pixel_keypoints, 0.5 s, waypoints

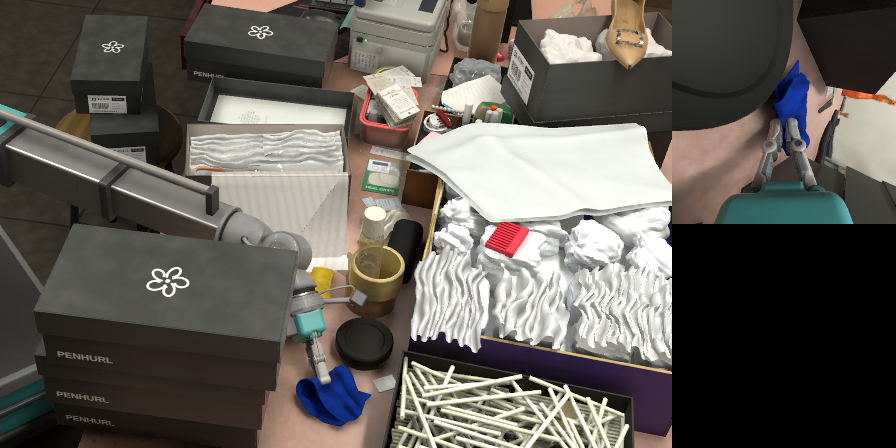R -21 231 1456, 28 94 -16, 32 -25 -91, 2. Camera 1913, 7 -74 -67

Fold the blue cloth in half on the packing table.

R460606502480721501486715493
